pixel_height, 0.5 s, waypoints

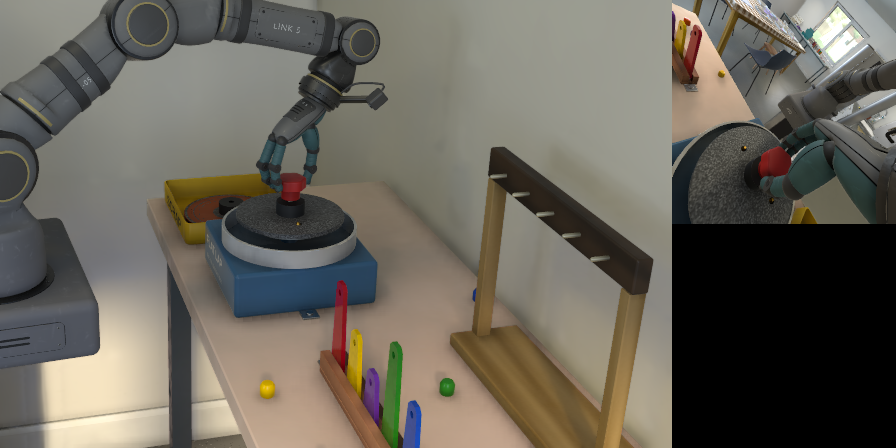R -36 581 1488, -1 100 0, -80 -1 -60, 37, tips 15 14 105, 18 64 106, 4 63 105. Base. Camera 742, 2 40 92, 100 -5 0

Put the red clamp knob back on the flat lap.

R290180159500432499512t499493500i500507500m500508500 B500500500
